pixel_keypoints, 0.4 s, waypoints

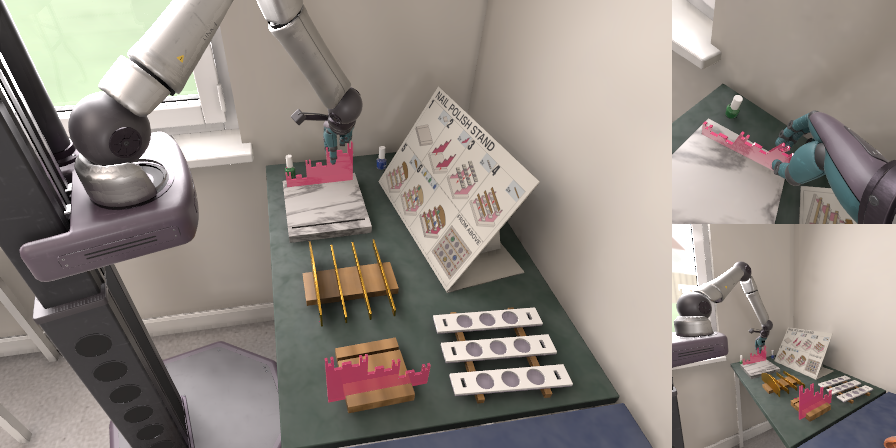R -10 -181 1217, 0 73 68, -12 -68 72, 20, tips 15 29 124, 24 64 125, 7 64 125, -10 40 66, -21 39 59. Base. Camera 1544, -3 -75 -67

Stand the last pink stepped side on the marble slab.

R494310466495379470495369466t500499500i500501500m500500500r500500500l500500499 B500500500
